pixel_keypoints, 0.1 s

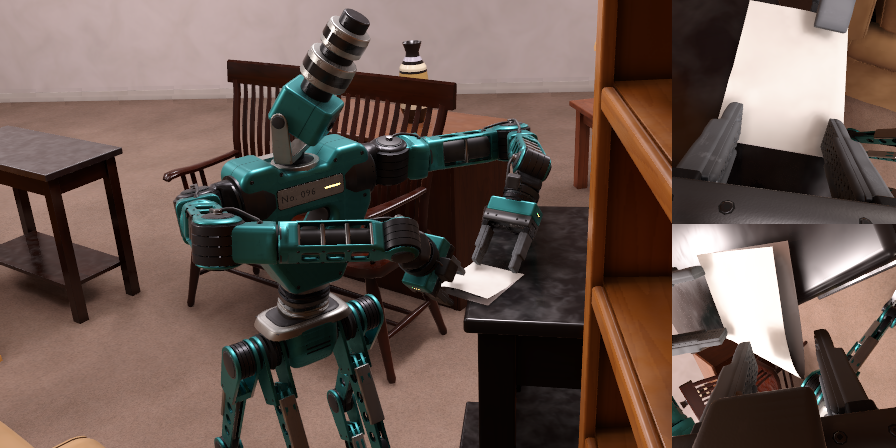R 207 110 1498, 49 41 77, -38 90 -23, 50. L 305 70 1572, -39 88 -26, -79 -18 58, 66. Camera 1751, -8 -92 -39

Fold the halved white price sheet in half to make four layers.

R589545506622558505610606506 L679473500637548502681562499
